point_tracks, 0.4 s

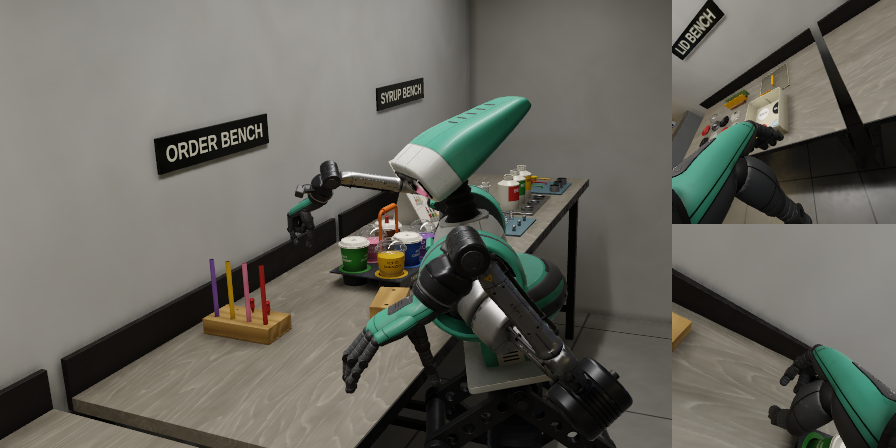R -95 49 2069, 5 97 25, -77 -12 63, 17, tips 15 24 125, 15 69 125, 6 44 74, -10 40 66, -21 39 59. L 83 222 1065, 5 96 26, 99 -2 -13, 96, tips 15 12 123, 21 -106 124, 4 -106 125, -13 -107 122, -28 -104 102. Base. Camera 751, -5 -97 -26
0: (298.2, 198.7, 2.038)
1: (306.0, 241.5, 2.057)
2: (296.1, 239.7, 2.081)
3: (0.015, 0.024, 0.125)
4: (0.015, 0.069, 0.125)
5: (0.006, 0.044, 0.074)
6: (-0.010, 0.040, 0.066)
7: (-0.021, 0.039, 0.059)
10: (390.2, 299.0, 1.034)
11: (433.7, 377.9, 1.057)
12: (352.8, 377.1, 1.073)
13: (0.015, 0.012, 0.123)
14: (0.021, -0.106, 0.124)
15: (0.004, -0.106, 0.125)
16: (-0.013, -0.107, 0.122)
17: (-0.028, -0.104, 0.102)
base: (0.000, 0.000, 0.000)

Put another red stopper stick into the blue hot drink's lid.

0: (272.6, 212.0, 1.965)
1: (281.6, 256.0, 1.987)
2: (269.7, 254.7, 2.003)
3: (0.015, 0.023, 0.125)
10: (390.1, 299.1, 1.034)
11: (433.6, 378.0, 1.057)
12: (352.7, 377.2, 1.073)
